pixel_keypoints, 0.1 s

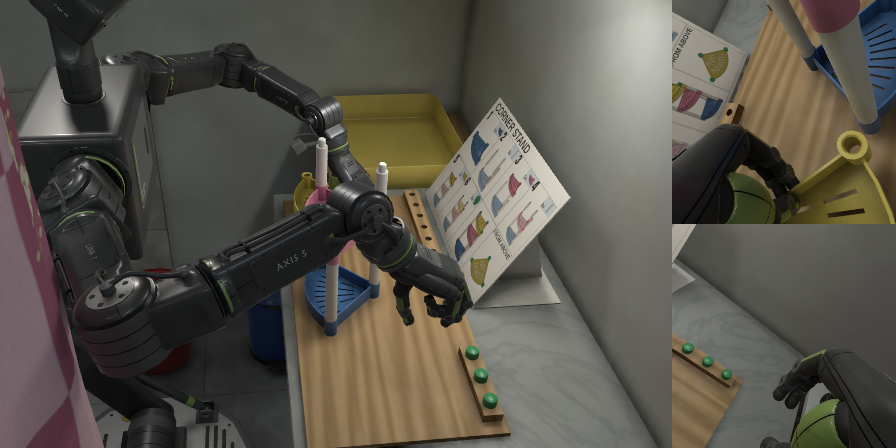R 127 128 961, -1 81 59, 99 -6 11, 35, tips 15 22 124, 23 72 125, 6 72 125, -10 40 66, -21 39 60. L 11 -28 1531, -18 72 67, -77 -53 36, 0, tips 15 -40 124, 23 -54 125, 7 -53 125, -10 -41 57, -22 -41 52. Base. Camera 957, 2 -81 -59

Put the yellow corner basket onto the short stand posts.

R598534500571637500606632500t500500500i500500500m500500500r500500500l500500499 L508384490493444490502453489t502479491i499510495m499510494r500498499l500499499 B500500500
